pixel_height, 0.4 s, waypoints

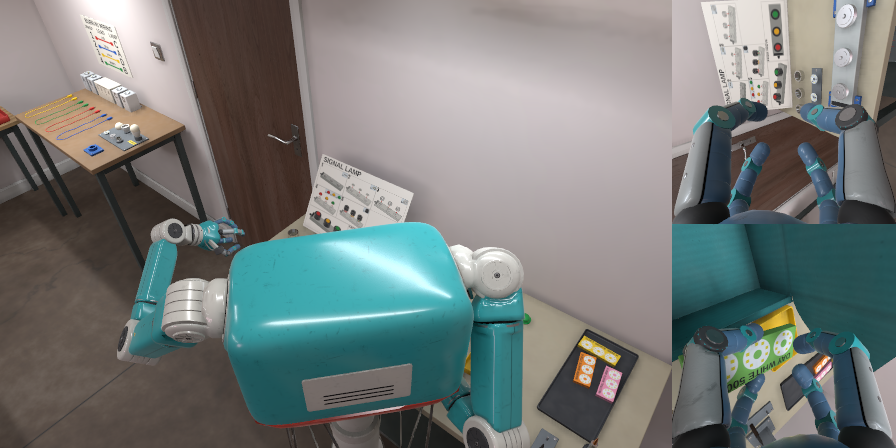R 236 1093 763, 52 77 38, 85 -46 -24, 40, tips 0 -34 123, 20 0 119, 0 20 119, -36 0 123. L -362 922 1042, 63 58 53, 15 57 -81, 44, tips 0 29 123, 29 0 123, 0 -29 123, -29 0 123. Base. Camera 1237, -4 65 76, 100 7 0

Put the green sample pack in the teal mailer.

R423326132486471514485t500511497i500500500m500500500r518501495 L234236315t500500500i500500500m500500500r500500500 B500500500
